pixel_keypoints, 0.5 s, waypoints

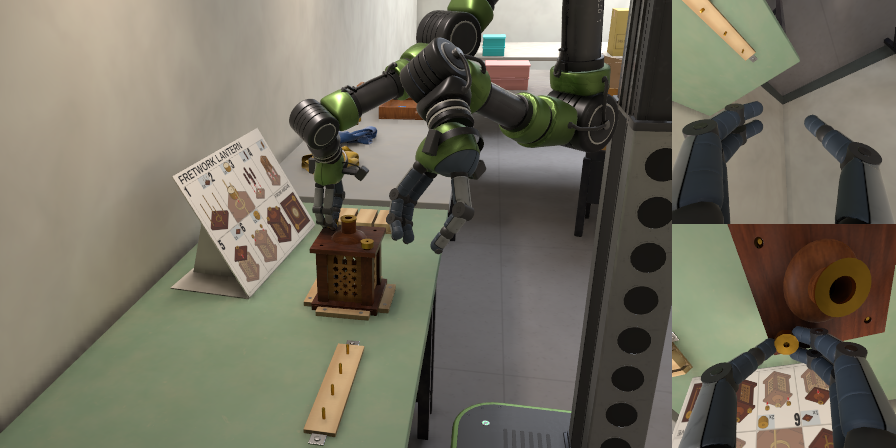R -9 -8 1360, 3 92 38, -38 36 -85, 13, tips 0 -15 144, 12 17 146, -12 13 145. L 112 15 842, -31 95 -1, 62 20 -76, 46, tips 0 32 146, 12 -31 146, -12 -31 147. Base. Camera 1441, -3 -93 -38

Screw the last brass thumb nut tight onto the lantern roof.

R494413499499492495493496504t500522489i500480492m500487495 L612388499604525497565508501t500500500i500501500m500500500 B500500500
